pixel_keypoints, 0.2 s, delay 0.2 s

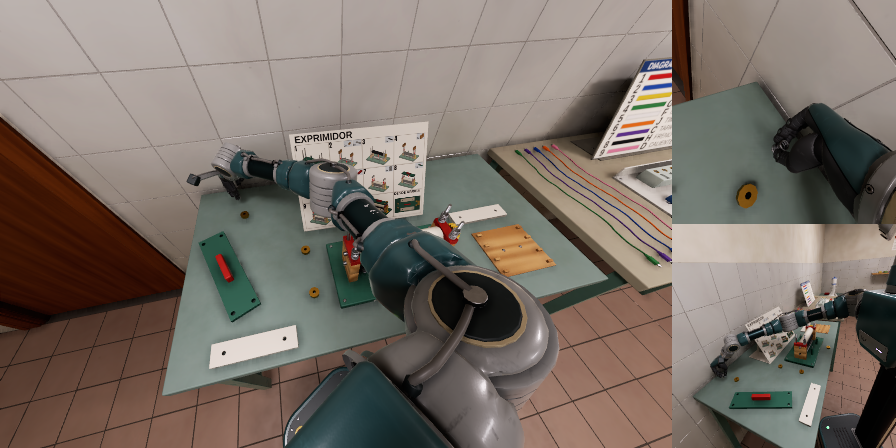R -358 -106 795, 0 62 79, -61 -62 49, 10, tips 14 33 124, 24 55 127, 6 61 126, -10 41 57, -21 41 52. Base. Head -43 52. Camera 607, 0 -62 -79

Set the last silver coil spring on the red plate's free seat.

R394413451409457460405453453t502511497i498493498m499495497r499501499l500501499 B500500500
